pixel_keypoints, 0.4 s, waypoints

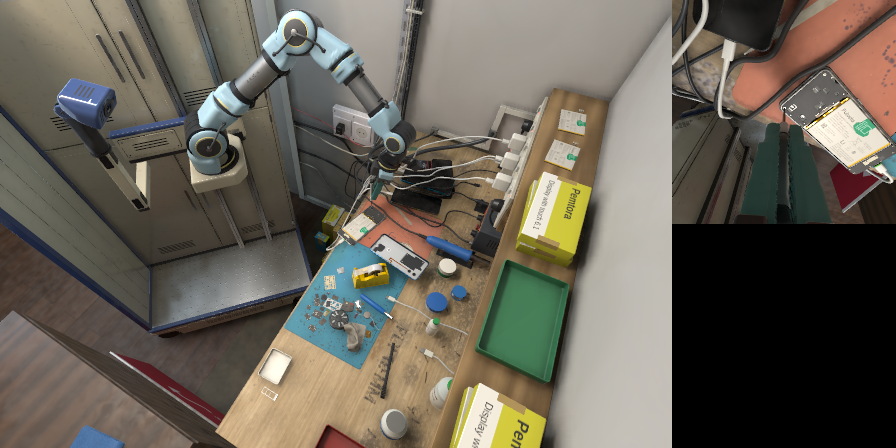R 124 -95 1160, -18 55 82, -11 81 -57, 7. Camera 970, -3 -58 -82

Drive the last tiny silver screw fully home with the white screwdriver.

R546423493539453496535458503
